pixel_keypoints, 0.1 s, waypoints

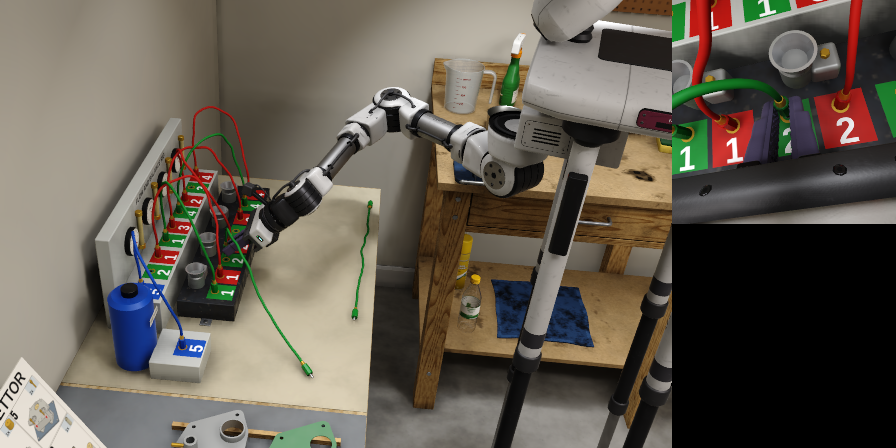R -243 54 1728, -77 50 40, 8 -55 83, 12. Base. Camera 1087, 5 -83 -55

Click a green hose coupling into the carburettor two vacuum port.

R432494500393537503395530497 B500500500
